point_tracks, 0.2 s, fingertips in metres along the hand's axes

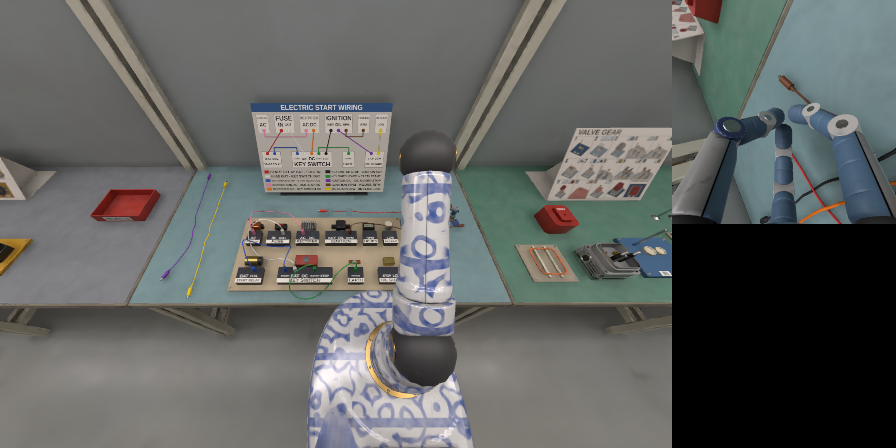R 439 -24 867, 75 24 62, -66 42 63, 7, tips 0 -8 147, 12 6 147, -12 6 147. Base. Head 0 55. Camera 770, 0 -57 -82
0: (433.7, 207.8, 0.793)
1: (452.0, 215.1, 0.858)
2: (445.1, 218.2, 0.875)
3 thumb: (0.000, -0.008, 0.147)
4 index: (0.012, 0.006, 0.147)
5 middle: (-0.012, 0.006, 0.147)
base: (0.000, 0.000, 0.000)
head: (0.000, 0.960)

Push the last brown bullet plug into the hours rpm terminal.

0: (438.3, 210.6, 0.815)
1: (456.8, 216.8, 0.878)
2: (450.3, 220.5, 0.894)
3 thumb: (0.000, -0.009, 0.147)
5 middle: (-0.012, 0.006, 0.146)
